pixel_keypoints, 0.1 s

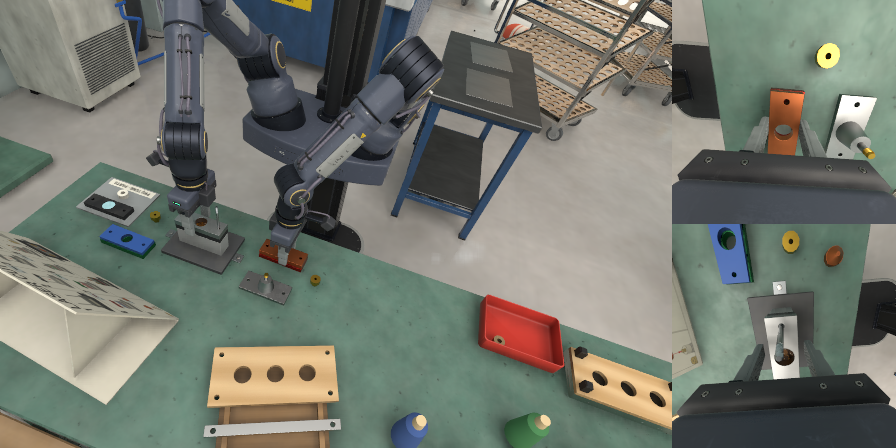R -321 -7 883, -16 67 73, 30 -67 68, 56. L -121 71 942, -15 67 72, -32 66 -68, 42. Base. Camera 1576, 16 -67 -73

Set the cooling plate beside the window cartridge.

R356436500358501516366486485 L454493499444557496456526504 B500500500
